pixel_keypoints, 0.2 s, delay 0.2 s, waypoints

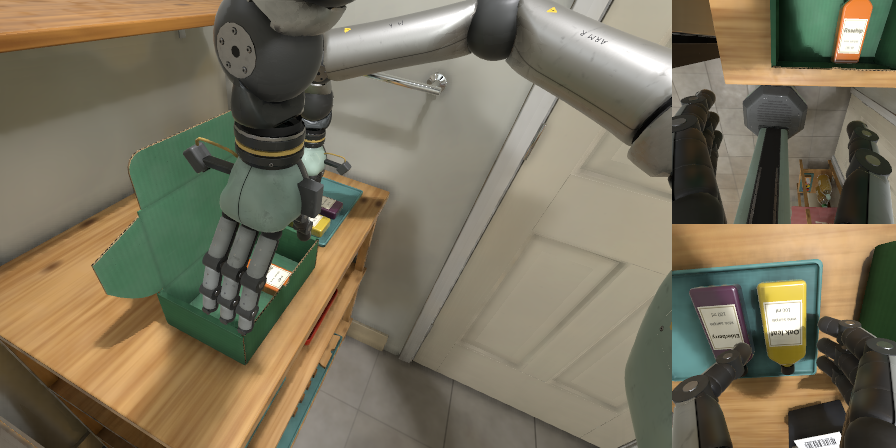R -70 -58 754, -12 76 64, -40 55 -73, 67, tips 0 -43 145, 23 42 146, 0 41 146, -23 42 147. L -77 49 380, -12 77 63, 45 -52 72, 126, tips 0 76 145, 23 -74 147, 0 -74 147, -23 -74 147. Base. Camera 522, 13 -76 -63

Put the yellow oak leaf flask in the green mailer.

R472423546476473540460501544t500500500i500500500m500500500r500500500 L434431501 B500500500
